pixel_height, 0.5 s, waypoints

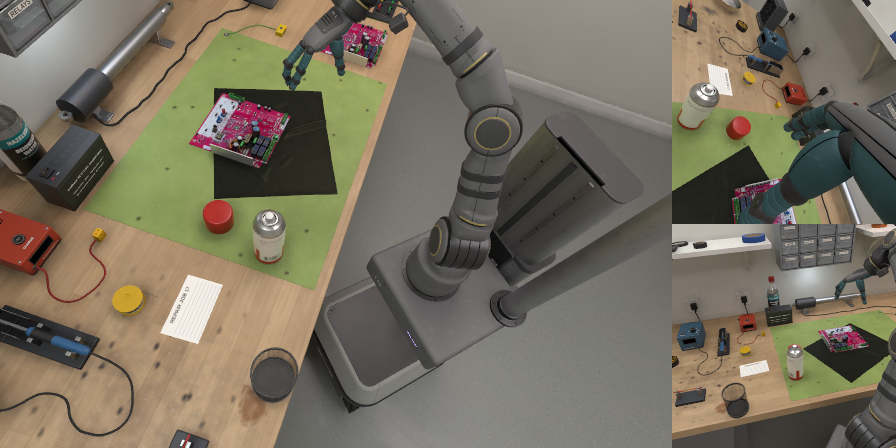R 42 493 574, 2 100 -3, -88 0 -47, 81, tips 13 -10 103, 18 89 104, 3 90 105. Camera 822, 13 86 49, 99 -15 0

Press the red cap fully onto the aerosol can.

R238143199476503489500
